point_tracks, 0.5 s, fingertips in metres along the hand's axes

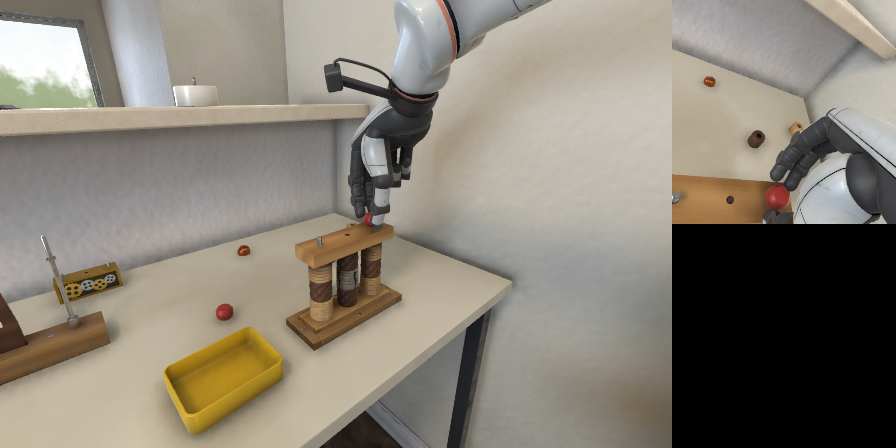R 62 -21 552, 0 93 36, -21 -35 91, 33, tips 21 39 176, 34 93 178, 9 93 178, -14 57 94, -30 55 84. Base. Camera 360, -1 -93 -36
0: (373.5, 139.5, 0.509)
1: (375.6, 215.7, 0.528)
2: (366.2, 206.1, 0.576)
3 thumb: (0.021, 0.039, 0.176)
4 index: (0.034, 0.093, 0.178)
5 middle: (0.009, 0.093, 0.178)
6 ring: (-0.014, 0.057, 0.094)
7 little: (-0.030, 0.055, 0.084)
base: (0.000, 0.000, 0.000)

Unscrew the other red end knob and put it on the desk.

0: (373.4, 139.7, 0.511)
1: (364.6, 215.1, 0.532)
2: (376.5, 206.5, 0.575)
3 thumb: (0.021, 0.040, 0.176)
7 little: (-0.030, 0.055, 0.083)
